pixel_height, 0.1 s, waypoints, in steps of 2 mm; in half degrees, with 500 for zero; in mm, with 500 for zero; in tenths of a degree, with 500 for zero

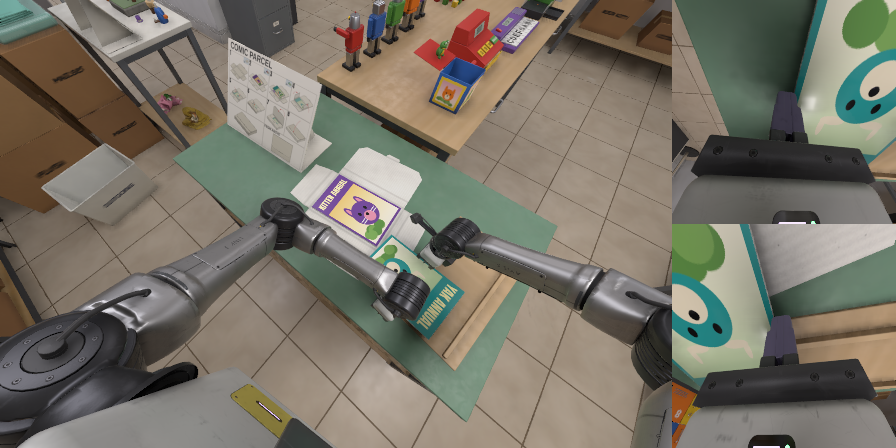R 272 653 205, -5 100 6, 72 -1 69, 0. L 136 654 75, -6 100 5, 72 1 69, 0. Base. Camera 1527, 0 90 43, 100 0 0

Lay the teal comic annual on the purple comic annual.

R426254445504500506501 L387299445506499503500 B500500500
